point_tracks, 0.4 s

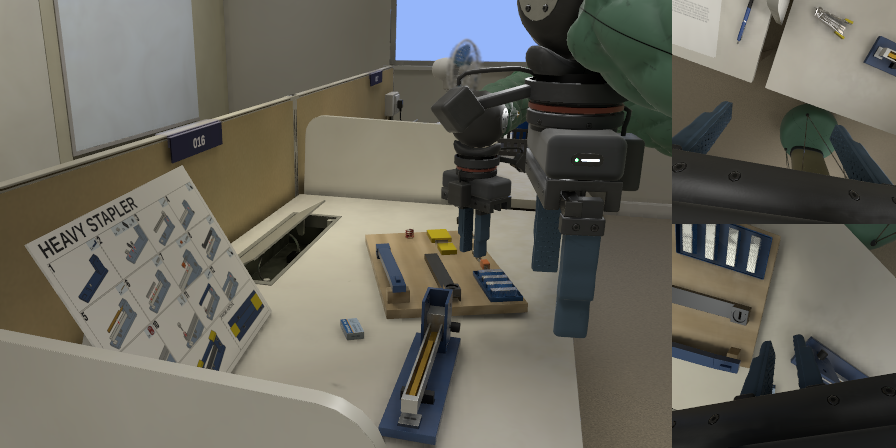R 224 37 1066, 2 95 30, 53 24 -81, 22. L 166 45 490, 1 95 30, 16 -29 94, 110. Camera 500, 0 -95 -30
0: (475.1, 174.1, 1.030)
1: (463.1, 242.2, 1.083)
2: (481.2, 249.2, 1.049)
10: (572.2, 123.8, 0.455)
11: (543.8, 254.0, 0.552)
12: (571.5, 320.9, 0.429)

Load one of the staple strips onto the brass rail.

0: (486.8, 170.6, 1.094)
1: (478.3, 234.6, 1.149)
2: (490.5, 241.9, 1.111)
10: (572.1, 123.2, 0.455)
11: (543.6, 253.6, 0.552)
12: (571.2, 320.1, 0.429)
